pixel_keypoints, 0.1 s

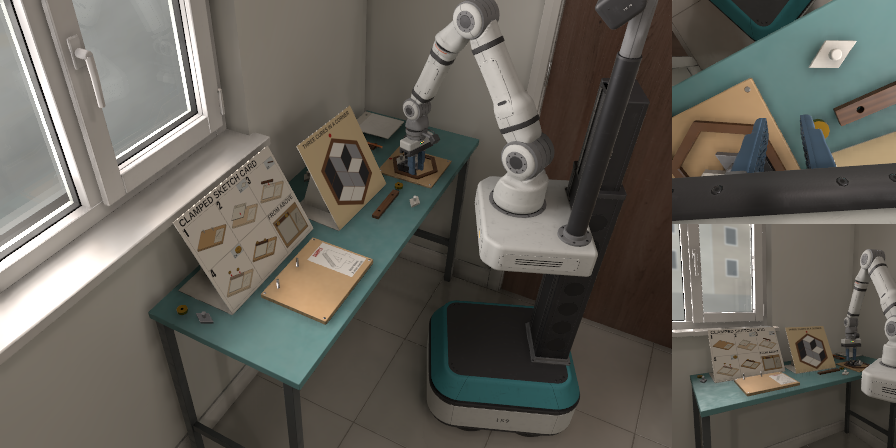R 270 -187 2059, 7 82 57, -77 41 -49, 30. Base. Camera 1231, -1 -78 -63

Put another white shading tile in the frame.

R578381480583424482574435479 B500500500
